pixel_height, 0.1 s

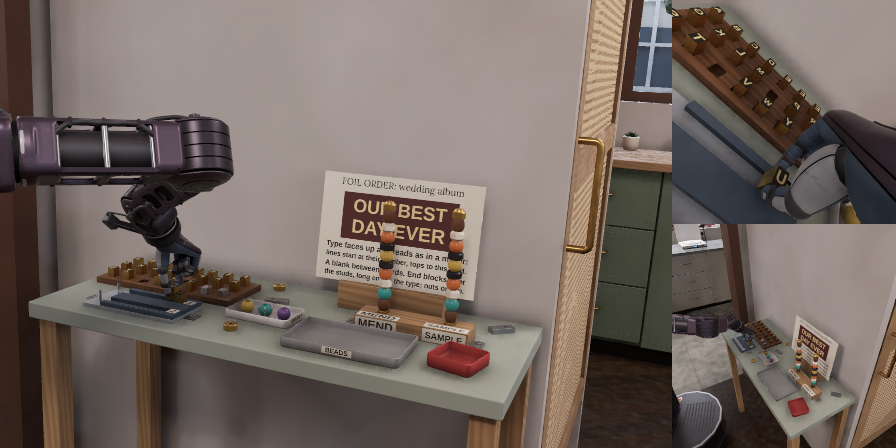R -272 423 1342, 0 100 0, 38 0 92, 7, tips 13 25 104, 13 51 105, 5 38 53, -8 36 47, -18 35 42. Base. Camera 462, 1 21 98, 100 -5 0

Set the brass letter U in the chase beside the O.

R173291031500500500493t501511497i502488496m500500500r500500500l500500500 B500500500
